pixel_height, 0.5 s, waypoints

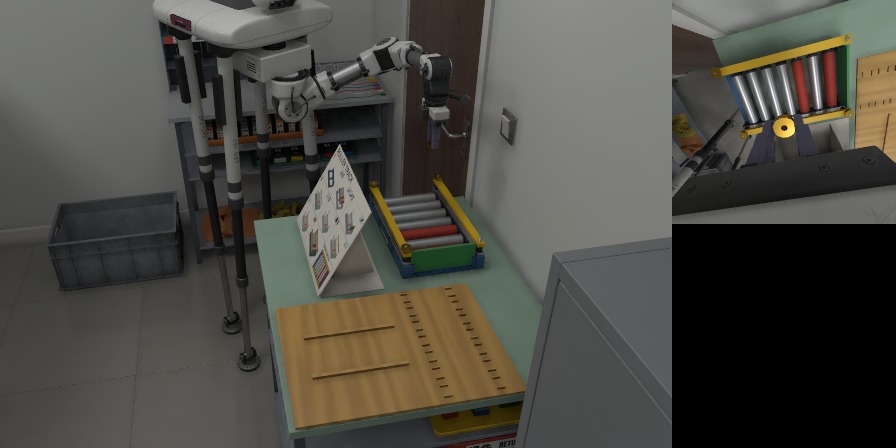R 271 842 1750, 0 100 0, 19 0 -98, 27. Base. Camera 1169, -1 54 84, 100 2 0

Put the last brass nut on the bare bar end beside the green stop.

R432141326500500500492 B534553507
